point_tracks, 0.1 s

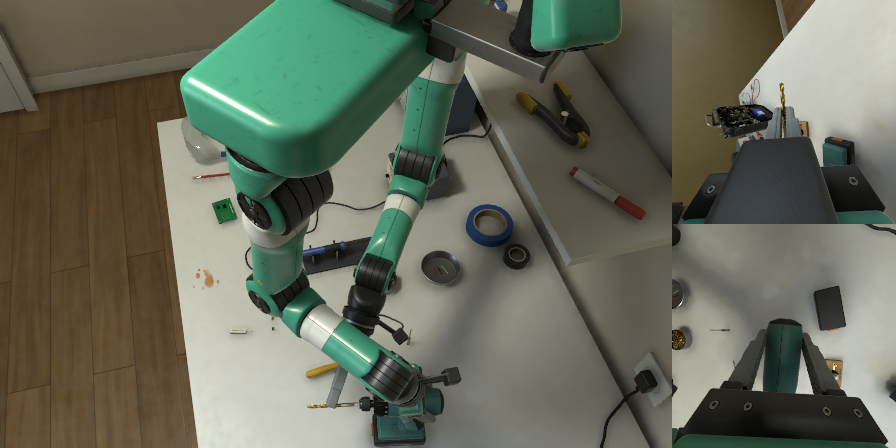R 170 328 1215, 37 39 84, 4 90 -44, 49. L -6 323 1211, -31 95 4, -3 -5 100, 5. Base. Camera 1346, 0 -58 -82
0: (408.9, 389.3, 1.114)
1: (425.1, 382.1, 1.230)
2: (428.9, 420.1, 1.200)
10: (352.3, 337.2, 1.206)
11: (331.6, 396.5, 1.223)
12: (331.8, 400.9, 1.198)
base: (0.000, 0.000, 0.000)

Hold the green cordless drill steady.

0: (408.9, 389.4, 1.114)
1: (425.4, 384.9, 1.228)
2: (428.6, 417.5, 1.202)
10: (353.6, 337.2, 1.206)
11: (332.9, 396.9, 1.221)
12: (333.1, 400.4, 1.201)
